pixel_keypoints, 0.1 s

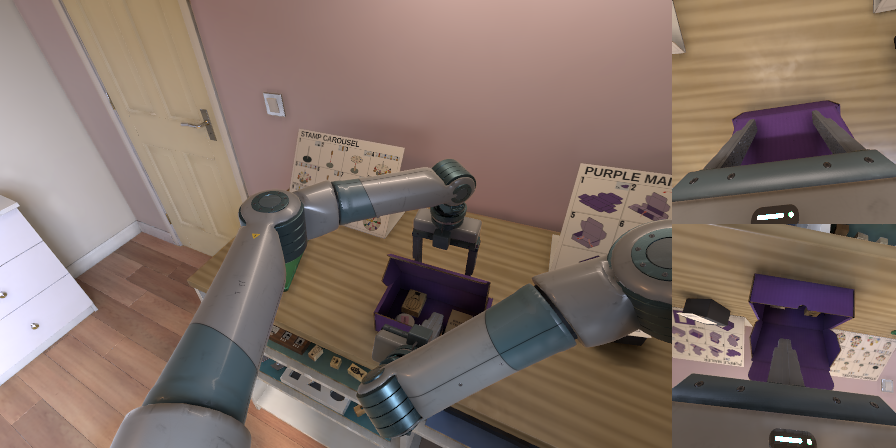R 193 188 695, 47 -16 87, -87 -23 43, 0. L 249 113 847, 13 74 66, 87 23 -43, 103. Base. Camera 755, -10 -78 -62

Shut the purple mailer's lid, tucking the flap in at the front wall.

R579715553600677546588670549 L608515500 B500500500
